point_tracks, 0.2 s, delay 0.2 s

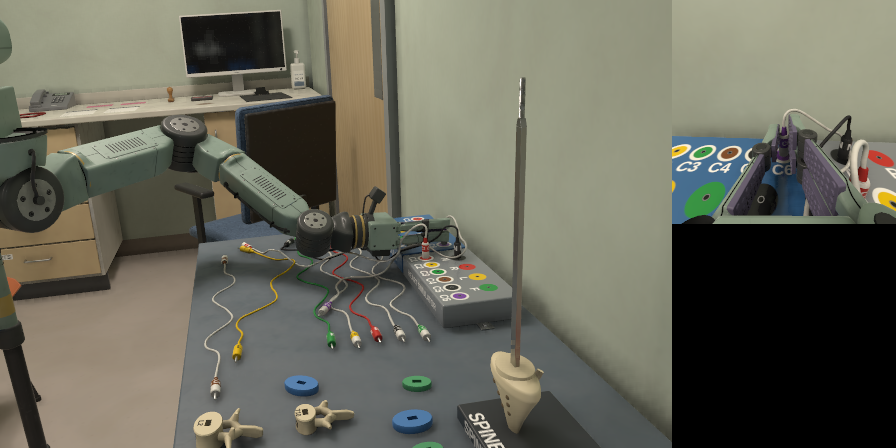R 200 9 1222, 98 -4 18, 19 27 -95, 11. Base. Camera 1221, -6 -95 -30
0: (377.9, 229.8, 1.200)
1: (434.9, 225.2, 1.237)
2: (440.3, 229.6, 1.208)
base: (0.000, 0.000, 0.000)

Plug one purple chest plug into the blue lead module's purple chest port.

0: (377.6, 229.3, 1.201)
1: (433.3, 222.9, 1.244)
2: (441.4, 229.5, 1.201)
